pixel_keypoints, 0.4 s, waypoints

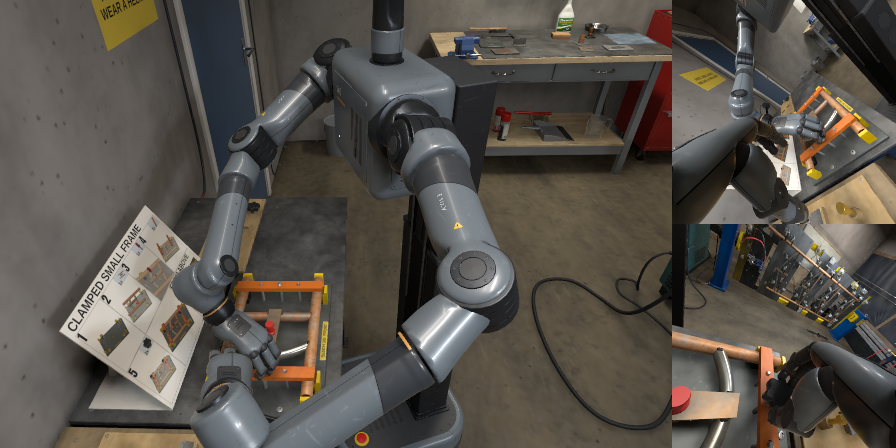R -164 288 959, 5 79 61, 85 29 -44, 36, tips 17 21 123, 26 75 125, 6 72 125, -14 66 121. L -171 285 742, -26 66 71, 10 75 -66, 80, tips 17 1 124, 28 -95 125, 6 -95 125, -17 -95 121. Base. Camera 912, -3 -80 -60

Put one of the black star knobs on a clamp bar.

R412649502414698499429710506t506539485i498473492m500486495r500500500 L404708500395799502398714498t500500499i500500500m500500500r500500500 B500500500
